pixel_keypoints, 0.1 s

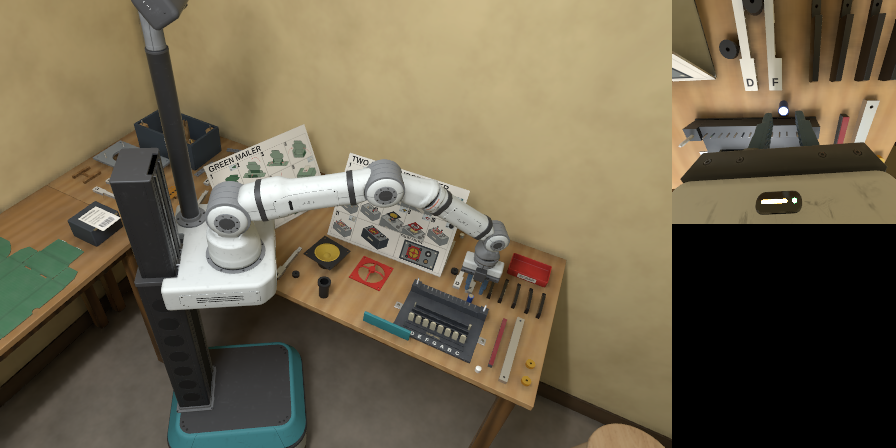R 428 197 1501, -5 73 68, 92 31 -26, 32. Base. Camera 2012, 5 -73 -68

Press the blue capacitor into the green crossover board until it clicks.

R644562511626596510643605510 B500500500
